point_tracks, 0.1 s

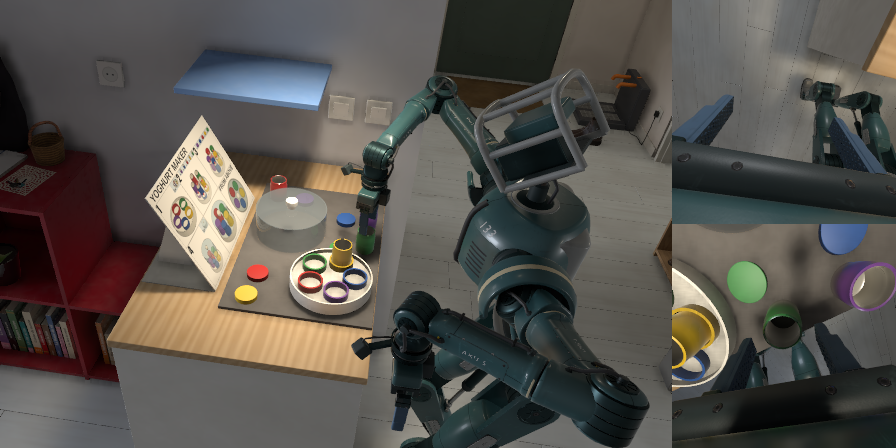R 86 -4 1606, -9 79 60, 38 -53 76, 68. L 115 311 1077, -7 79 60, 12 -59 80, 110. Base. Camera 1065, 7 -79 -60
0: (372.5, 184.4, 1.534)
1: (361.4, 230.3, 1.573)
2: (372.4, 212.9, 1.640)
10: (408.3, 350.7, 1.004)
11: (399.8, 366.6, 1.128)
12: (396.9, 425.8, 1.025)
base: (0.000, 0.000, 0.000)

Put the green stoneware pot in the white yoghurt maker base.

0: (371.4, 191.0, 1.544)
1: (360.4, 236.5, 1.583)
2: (371.5, 218.9, 1.650)
